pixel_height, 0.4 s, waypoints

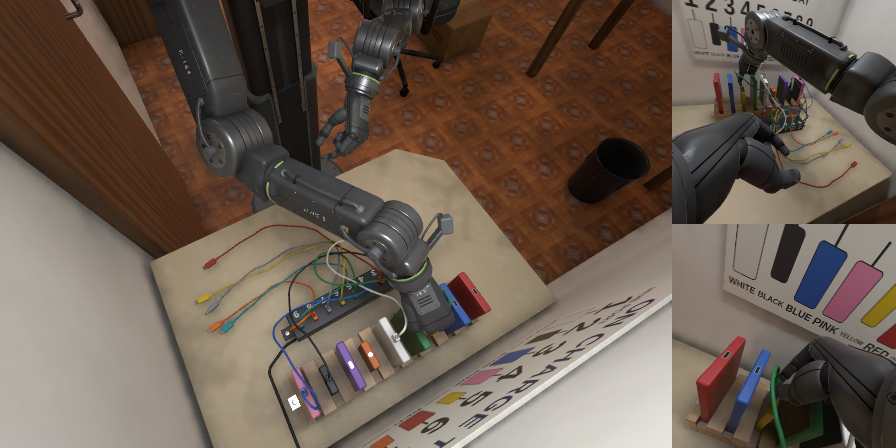R 173 601 122, 28 96 8, 37 -3 -93, 0, tips 12 33 105, 13 50 107, 5 38 53, -9 36 47, -19 36 42. L -16 555 421, -70 66 -25, -42 -10 90, 10, tips 13 -23 104, 13 -56 105, 5 -36 62, -8 -34 55, -18 -33 50. Base. Camera 759, 1 90 43, 100 -1 0

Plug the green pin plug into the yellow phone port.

R435311152496516496500t503515495i502484494r501499501l500500501 L324147204500500500501t500500500i499500500m500500500r500500500l500500499 B500500500
